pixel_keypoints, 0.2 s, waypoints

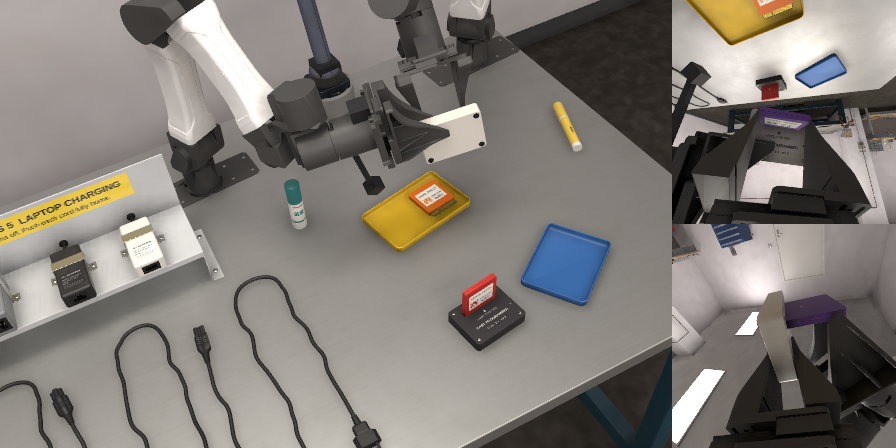R 146 -132 1050, 95 -31 -9, -17 -73 66, 18. L 158 -163 1101, 31 94 13, 95 -30 -11, 56. Camera 918, -11 -67 -73

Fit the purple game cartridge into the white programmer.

R522399502605368506600349499 L581218501626324503584345501
